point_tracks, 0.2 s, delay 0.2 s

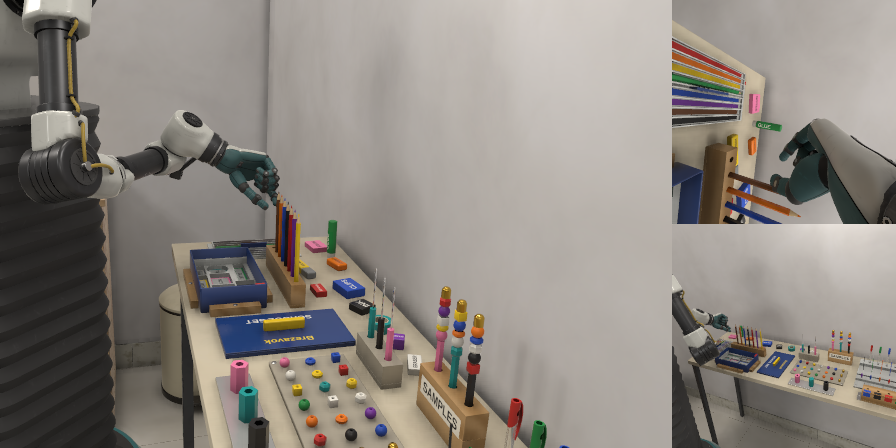R -140 -45 1324, 59 78 -20, 55 -21 81, 10, tips 15 29 124, 15 65 125, 6 43 74, -10 41 66, -22 39 59. Base. Camera 494, 5 -95 -29
0: (235.8, 157.9, 1.349)
1: (263.4, 202.7, 1.312)
2: (272.6, 200.1, 1.337)
3: (0.015, 0.029, 0.124)
4: (0.015, 0.065, 0.125)
5: (0.006, 0.043, 0.074)
6: (-0.010, 0.041, 0.066)
7: (-0.022, 0.039, 0.059)
base: (0.000, 0.000, 0.000)

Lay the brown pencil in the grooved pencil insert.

0: (240.7, 168.8, 1.343)
1: (268.7, 205.8, 1.281)
2: (279.5, 203.6, 1.303)
3: (0.015, 0.028, 0.124)
5: (0.006, 0.043, 0.073)
6: (-0.010, 0.040, 0.065)
7: (-0.021, 0.039, 0.059)
